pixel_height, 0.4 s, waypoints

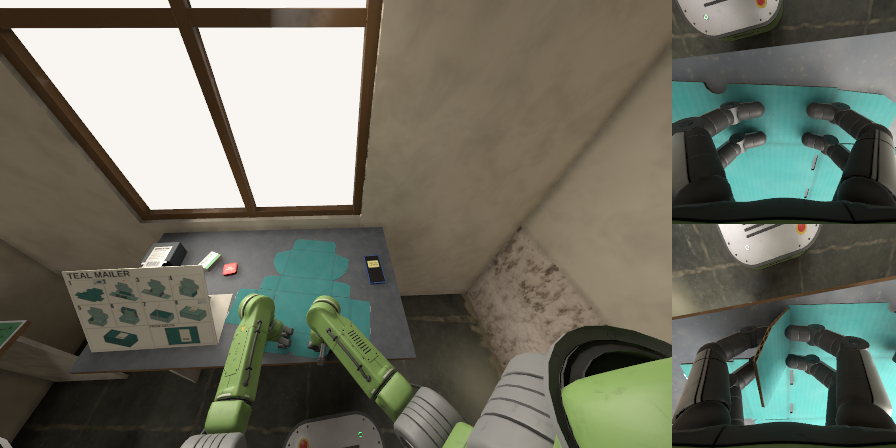R -32 838 254, 0 100 0, -99 0 11, 3, tips 18 -10 131, 18 9 132, -18 9 132, -18 -9 132. L -218 853 274, 0 100 1, -100 0 9, 40, tips 19 29 129, 18 -27 129, -18 -27 129, -18 28 129. Base. Camera 852, 0 70 71, 100 0 0

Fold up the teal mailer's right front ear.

R326343013500498500497t500512492i500480486m500480486r500520486 L273339016500498500502t500499501i500498502m500498501r500500502 B500500500
